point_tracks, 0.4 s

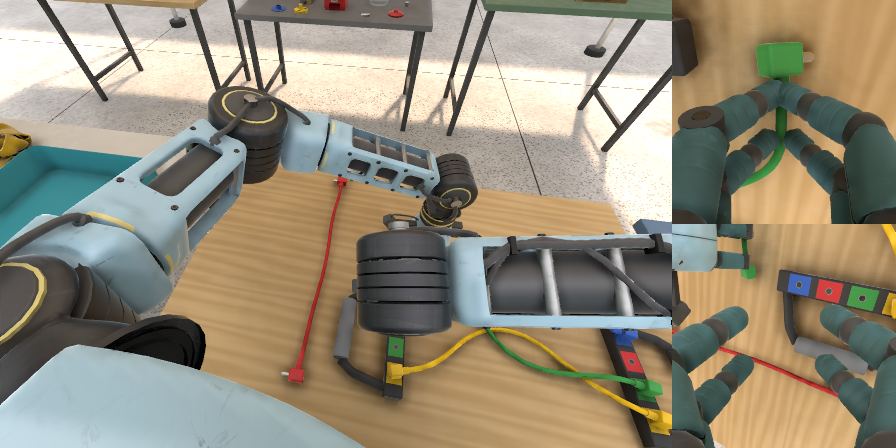R 95 92 432, 22 22 95, -1 97 -23, 43, tips 18 -29 131, 19 30 131, -19 29 131, -19 -29 131. L 178 72 640, 0 61 79, 13 -78 61, 0, tips 19 2 129, 19 -6 132, -19 -11 132, -19 7 133. Base. Camera 588, 0 -62 -79
0: (401.2, 284.9, 0.318)
1: (400.9, 265.1, 0.440)
2: (402.8, 310.1, 0.425)
3: (0.018, -0.029, 0.131)
4: (0.019, 0.030, 0.131)
5: (-0.019, 0.029, 0.131)
6: (-0.019, -0.029, 0.131)
10: (433.4, 221.9, 0.545)
11: (418.9, 253.0, 0.646)
12: (419.3, 261.0, 0.634)
13: (0.019, 0.002, 0.129)
14: (0.019, -0.006, 0.132)
15: (-0.019, -0.011, 0.132)
16: (-0.019, 0.007, 0.133)
base: (0.000, 0.000, 0.000)

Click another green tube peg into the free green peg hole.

0: (401.3, 284.8, 0.318)
1: (401.0, 265.2, 0.440)
2: (402.8, 310.1, 0.425)
5: (-0.019, 0.030, 0.131)
10: (433.4, 221.9, 0.545)
11: (418.6, 246.6, 0.656)
12: (419.6, 267.7, 0.624)
13: (0.019, 0.027, 0.131)
14: (0.019, -0.027, 0.131)
15: (-0.019, -0.028, 0.131)
16: (-0.019, 0.027, 0.130)
